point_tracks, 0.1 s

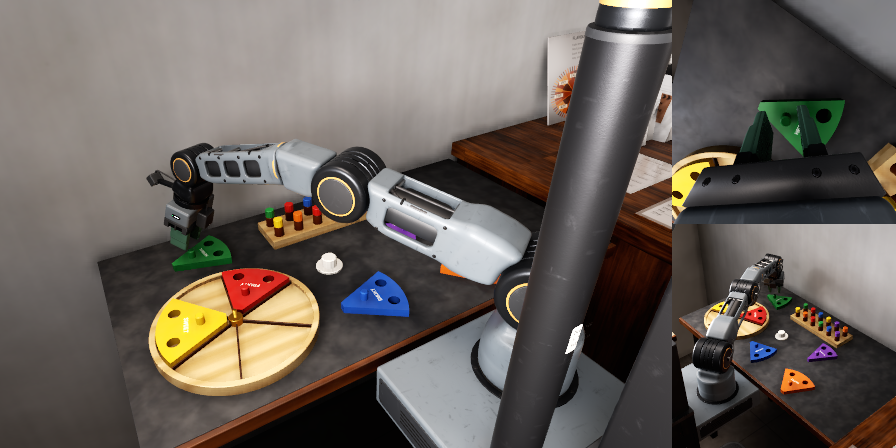R -323 27 1024, -29 75 59, 33 -50 80, 33. Base. Camera 621, -3 -85 -53
0: (191.1, 191.5, 0.953)
1: (177.4, 242.2, 1.003)
2: (191.7, 229.3, 1.045)
base: (0.000, 0.000, 0.000)

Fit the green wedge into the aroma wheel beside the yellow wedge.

0: (192.3, 198.6, 0.960)
1: (178.7, 248.2, 1.011)
2: (193.0, 235.0, 1.053)
